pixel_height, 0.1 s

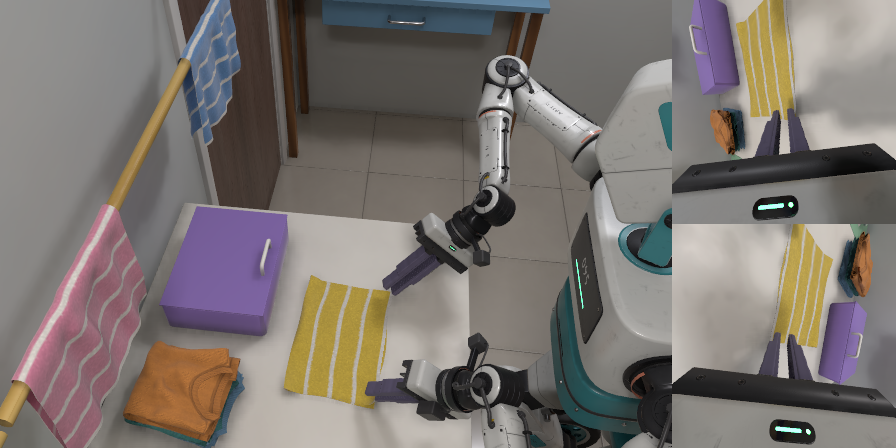R 111 1016 752, -69 71 -17, -72 -68 9, 14. L 70 1016 519, -62 70 34, 72 68 -9, 14. Base. Camera 1054, 0 74 67, 100 0 0

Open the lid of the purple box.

R396282045499500494500 L381389045499500494500 B500500500
